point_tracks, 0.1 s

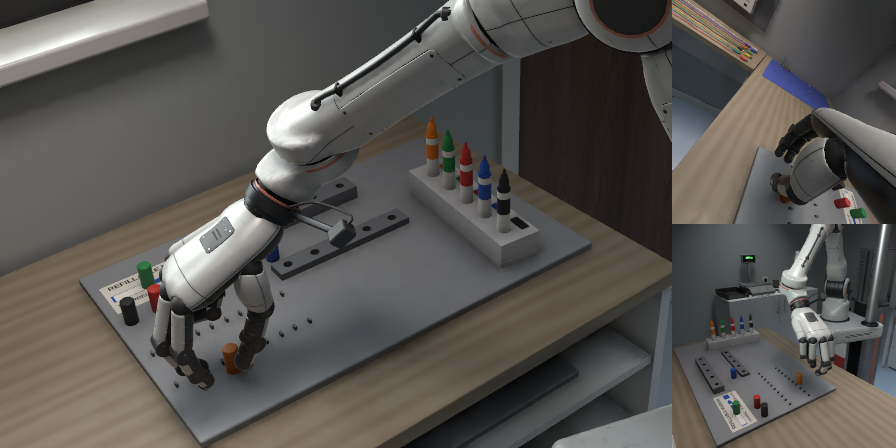R -133 162 1169, 3 84 55, -92 23 -31, 28, tips 21 42 176, 33 91 178, 9 91 178, -14 57 94, -30 55 84. Base. Camera 858, -9 -82 -56
0: (212.0, 278.7, 1.103)
1: (241.2, 355.8, 1.176)
2: (201.7, 367.0, 1.162)
3: (0.021, 0.042, 0.176)
4: (0.033, 0.091, 0.178)
5: (0.009, 0.091, 0.178)
6: (-0.014, 0.057, 0.094)
7: (-0.030, 0.055, 0.084)
base: (0.000, 0.000, 0.000)

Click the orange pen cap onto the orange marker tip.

0: (212.2, 278.6, 1.104)
1: (241.4, 355.7, 1.177)
2: (201.7, 367.0, 1.162)
5: (0.008, 0.091, 0.177)
